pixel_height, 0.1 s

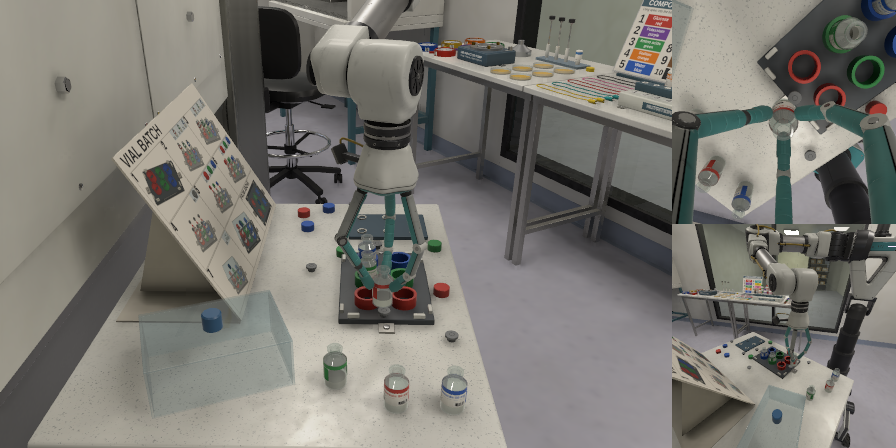R 62 451 727, 0 100 -1, 95 0 30, 24, tips 0 -20 199, 16 9 199, -16 9 199. Base. Camera 536, -1 45 90, 100 1 0

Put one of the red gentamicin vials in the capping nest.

R368265079500508500485t500509498i489494496m511493496 B500500500
